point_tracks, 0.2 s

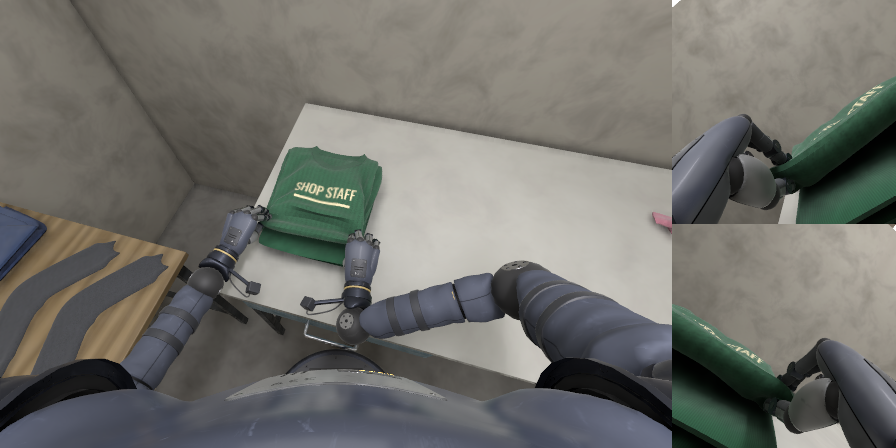R 49 39 735, 10 -36 93, 8 -93 -36, 4, tips 22 33 125, 22 52 126, 9 51 128, -12 47 122, -28 49 109. L -186 -17 768, 30 -31 90, -25 89 39, 3, tips 9 -34 124, 22 -50 126, 10 -54 129, -12 -47 122, -28 -49 110. Base. Head 0 60. Camera 1530, 0 -50 -87
0: (352.4, 261.1, 0.624)
1: (353.9, 242.7, 0.740)
2: (354.9, 234.1, 0.731)
3: (0.022, 0.033, 0.125)
4: (0.022, 0.052, 0.126)
5: (0.009, 0.051, 0.128)
6: (-0.012, 0.047, 0.122)
7: (-0.028, 0.049, 0.109)
10: (237.1, 232.1, 0.660)
11: (264.0, 220.7, 0.773)
12: (265.3, 212.8, 0.764)
13: (0.009, -0.034, 0.124)
14: (0.022, -0.050, 0.126)
15: (0.010, -0.054, 0.129)
16: (-0.012, -0.047, 0.122)
17: (-0.028, -0.049, 0.110)
base: (0.000, 0.000, 0.000)
head: (-0.002, 1.048)

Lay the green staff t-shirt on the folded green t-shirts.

0: (351.7, 265.0, 0.626)
1: (353.4, 244.7, 0.741)
2: (354.3, 237.6, 0.733)
3: (0.019, 0.067, 0.110)
4: (0.019, 0.032, 0.117)
5: (0.005, 0.037, 0.120)
6: (-0.013, 0.047, 0.122)
10: (236.4, 235.5, 0.662)
11: (263.6, 222.8, 0.773)
12: (264.7, 216.1, 0.766)
13: (0.019, -0.068, 0.109)
14: (0.019, -0.030, 0.116)
15: (0.005, -0.038, 0.120)
